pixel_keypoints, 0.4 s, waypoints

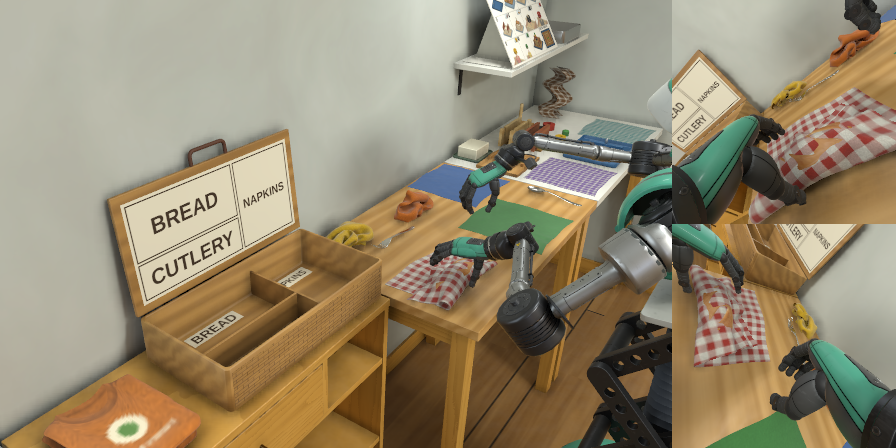R 405 -43 1807, -2 88 47, -99 5 -14, 35, tips 15 22 124, 21 72 125, 4 72 125, -13 72 121, -27 75 109. L 303 118 1624, -26 74 62, 75 56 -35, 90, tips 15 6 124, 21 -99 125, 4 -99 125, -12 -100 121, -28 -100 105. Base. Camera 1712, 0 -89 -46

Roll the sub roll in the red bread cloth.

R647417500653475500631476499t500500501m500500500r500500500l499500500 L634525506635597505597556507t500500500m500500500r500500500l500500500 B500501500
